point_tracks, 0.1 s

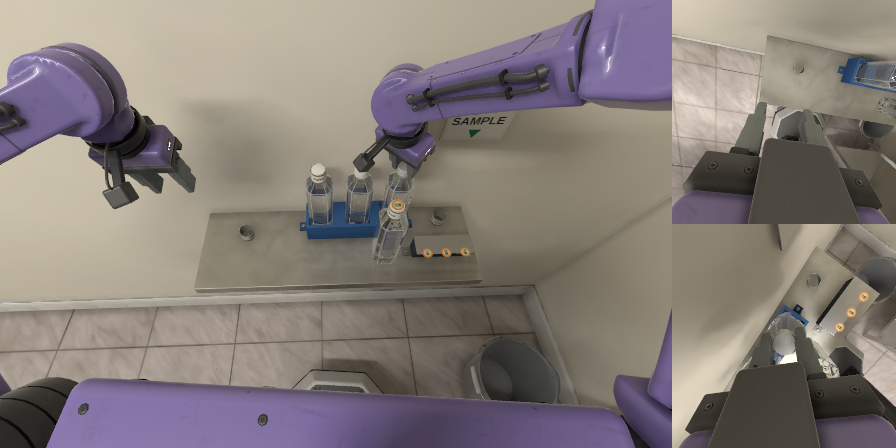R 143 -119 629, 23 28 93, 72 59 -36, 29. L -275 -70 515, 0 34 94, 100 -3 2, 44. Base. Head 3 59. Camera 705, 0 -52 -85
0: (403.2, 132.6, 0.517)
1: (395.1, 158.9, 0.638)
2: (414.4, 171.5, 0.620)
10: (126.3, 139.5, 0.402)
11: (191.1, 181.1, 0.516)
12: (152.5, 182.3, 0.515)
base: (0.000, 0.000, 0.000)
head: (0.051, 1.021)

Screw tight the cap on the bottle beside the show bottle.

0: (400.3, 130.4, 0.520)
1: (401.3, 162.0, 0.633)
2: (408.0, 167.9, 0.625)
10: (126.6, 139.4, 0.402)
11: (191.3, 181.1, 0.516)
12: (152.7, 182.2, 0.515)
head: (0.049, 1.021)
